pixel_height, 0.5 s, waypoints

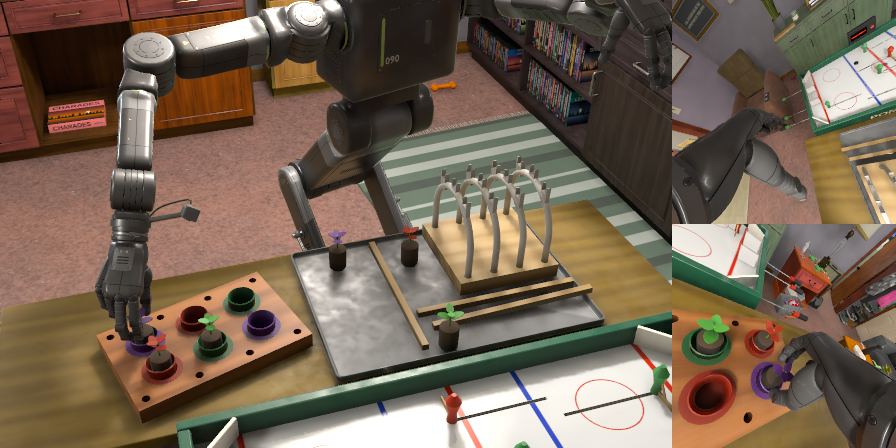R -353 898 995, 0 100 0, -13 0 -99, 45, tips 14 17 125, 24 76 125, 6 79 126, -10 40 64, -22 40 57. L 472 553 1204, 0 100 1, -50 -1 87, 96, tips 15 12 123, 21 -106 124, 4 -106 125, -13 -107 122, -28 -104 102. Base. Camera 979, -1 58 82, 100 2 0

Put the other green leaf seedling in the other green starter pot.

R181288146500486500505t501497500i500503500m500500500r500500502l500499502 L630068426500500500500 B500501500
